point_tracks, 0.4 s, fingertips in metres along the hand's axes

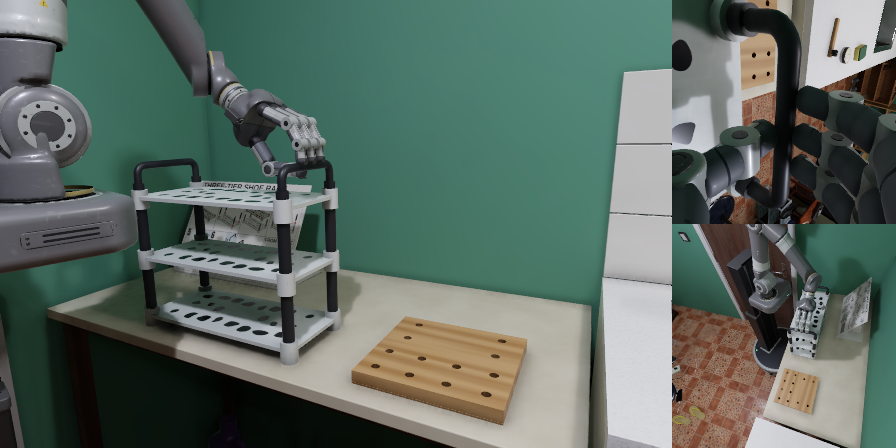R -62 -115 833, 70 66 -26, 52 -72 -45, 10, tips 0 -17 176, 30 16 178, 0 16 178, -30 16 178. Camera 410, -2 -98 -20
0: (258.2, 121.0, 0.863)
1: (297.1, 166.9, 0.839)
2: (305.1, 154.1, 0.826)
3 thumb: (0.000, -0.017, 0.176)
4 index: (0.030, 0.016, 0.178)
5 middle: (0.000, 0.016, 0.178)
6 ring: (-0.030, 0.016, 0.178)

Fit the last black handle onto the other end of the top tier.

0: (258.4, 121.0, 0.863)
1: (297.3, 167.0, 0.840)
2: (305.3, 154.3, 0.826)
3 thumb: (0.000, -0.018, 0.176)
4 index: (0.030, 0.018, 0.178)
5 middle: (0.000, 0.017, 0.178)
6 ring: (-0.030, 0.017, 0.178)
